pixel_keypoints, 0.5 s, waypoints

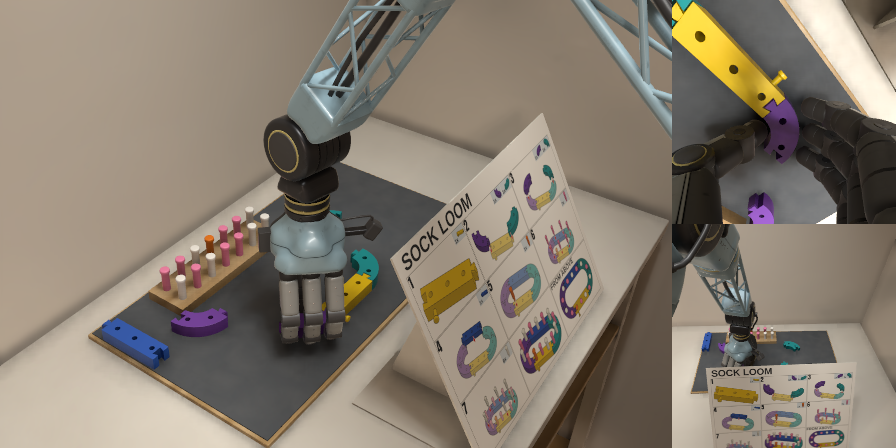R -41 132 1152, -2 85 53, 17 53 -83, 37, tips 0 -30 175, 30 26 177, 0 30 179, -30 26 177. Base. Camera 823, 2 -81 -59

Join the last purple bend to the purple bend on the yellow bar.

R450497477448586481454625476t500497500i500504500m500500499r500504500 B500500500
